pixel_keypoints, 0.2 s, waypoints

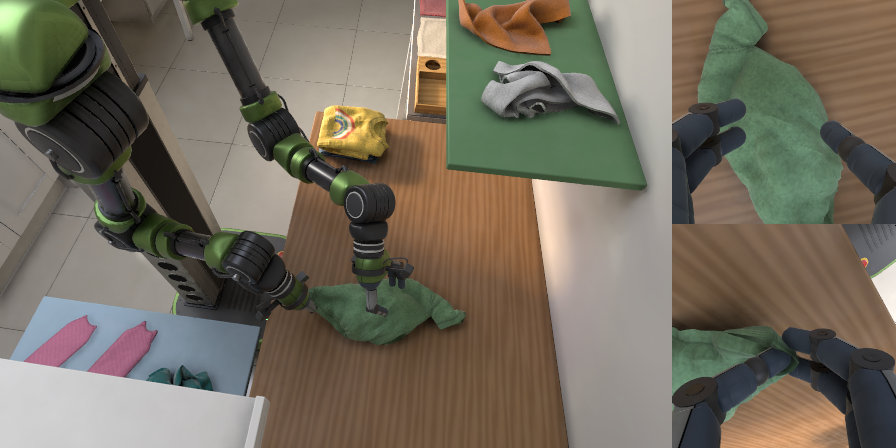R -76 166 917, 14 27 95, -71 -64 29, 0, tips 0 -4 140, 12 7 145, -12 7 144. L 117 157 865, 38 64 66, -45 76 -47, 55, tips 0 36 145, 12 -36 147, -12 -36 147. Base. Camera 1766, 0 -51 -86

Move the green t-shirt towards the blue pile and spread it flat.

R453596500469610500463601500t500512493i500487494m500487494 L532594476542656487550613489t500501500i500501500m500501500 B500501500
